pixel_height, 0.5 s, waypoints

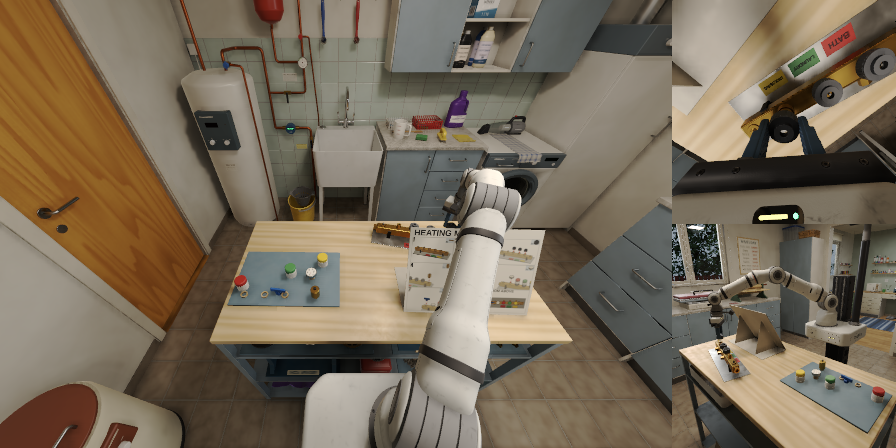R 482 633 687, 0 100 1, -75 0 66, 38. Base. Head 0 42. Camera 753, 0 67 74, 100 0 0

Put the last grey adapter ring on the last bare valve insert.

R449226112500500500463 B500500500
